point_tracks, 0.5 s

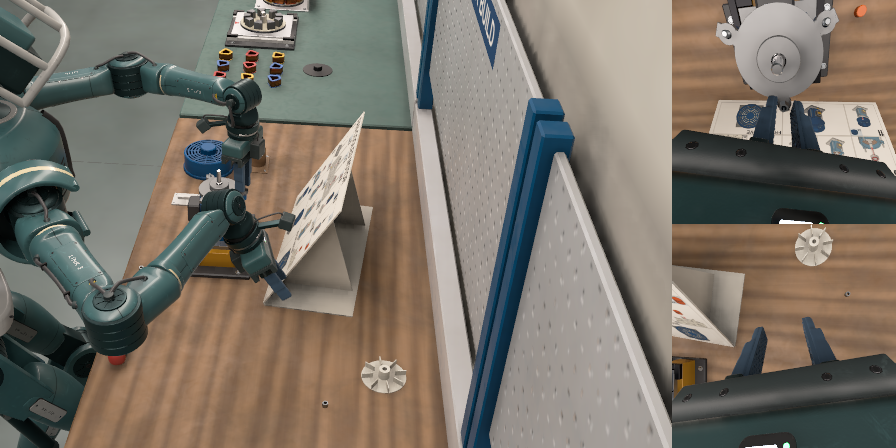R -102 112 1620, 44 67 60, 22 57 -79, 45. L -202 -89 1886, -6 82 57, 34 -52 78, 18. Base. Camera 1211, 6 -82 -57
0: (248.2, 240.6, 1.548)
1: (277.5, 272.3, 1.645)
2: (283.3, 293.9, 1.594)
10: (241.7, 133.5, 1.817)
11: (245.5, 177.8, 1.901)
12: (238.0, 186.3, 1.871)
base: (0.000, 0.000, 0.000)

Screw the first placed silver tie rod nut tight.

10: (241.6, 133.6, 1.817)
11: (239.6, 177.6, 1.900)
12: (244.0, 186.7, 1.871)
